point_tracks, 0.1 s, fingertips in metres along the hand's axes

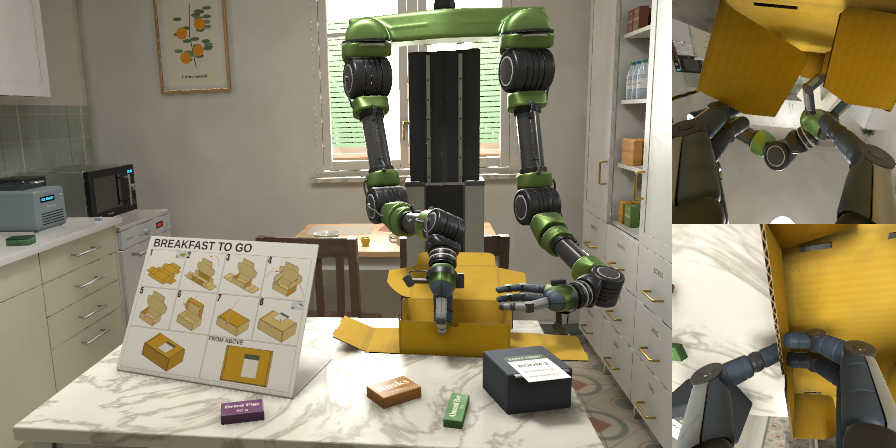R 228 237 1275, 1 100 5, 22 -5 97, 0, tips 0 -8 128, 12 8 130, -12 8 129. L 380 172 1338, -97 8 23, -21 16 -96, 78, tips 0 48 145, 12 -48 146, -12 -47 146. Base. Camera 1381, -4 -98 -18
0: (441.3, 277.7, 1.269)
1: (441.0, 334.4, 1.265)
2: (441.4, 332.2, 1.285)
3 thumb: (0.000, -0.008, 0.128)
4 index: (0.012, 0.008, 0.130)
5 middle: (-0.012, 0.008, 0.129)
10: (560.0, 296.5, 1.311)
11: (505.2, 305.6, 1.291)
12: (502.4, 293.3, 1.385)
13 thumb: (0.000, 0.048, 0.145)
14 index: (0.012, -0.048, 0.146)
15 middle: (-0.012, -0.047, 0.146)
base: (0.000, 0.000, 0.000)

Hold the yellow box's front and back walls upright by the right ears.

0: (441.4, 277.8, 1.269)
1: (441.1, 334.6, 1.265)
2: (441.5, 332.4, 1.285)
3 thumb: (0.000, 0.004, 0.121)
4 index: (0.012, -0.004, 0.124)
5 middle: (-0.012, -0.007, 0.117)
10: (561.5, 300.8, 1.295)
11: (505.9, 311.3, 1.276)
12: (503.1, 296.3, 1.369)
14 index: (0.012, -0.046, 0.146)
